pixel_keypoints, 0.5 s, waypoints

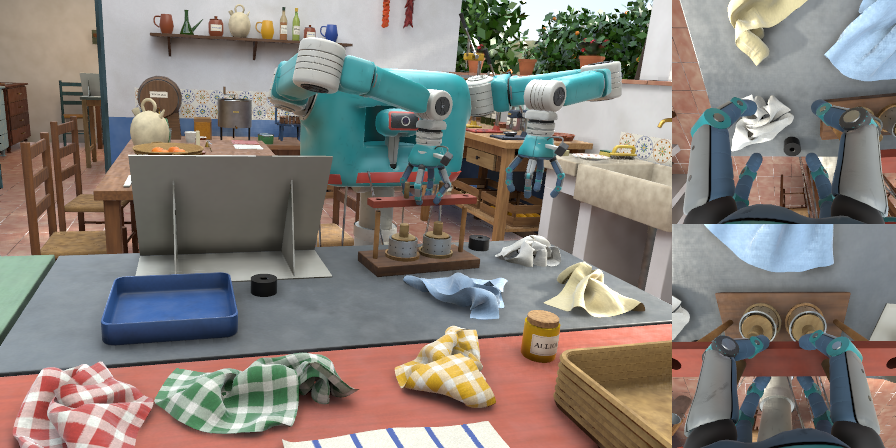R 205 -62 1344, -5 96 27, -90 -16 40, 47, tips 0 -30 122, 31 0 122, 0 30 122, -31 0 122. L 456 -80 1333, -4 96 26, -51 21 -83, 79, tips 0 47 123, 46 0 123, 0 -46 123, -47 0 124. Base. Camera 452, 4 -96 -26

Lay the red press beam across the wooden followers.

R590386501597464503575460499t500521491i470499485m500470486r530499486 L701370500689453498699442502t500500500i500500500m500500500r500500500 B500500500
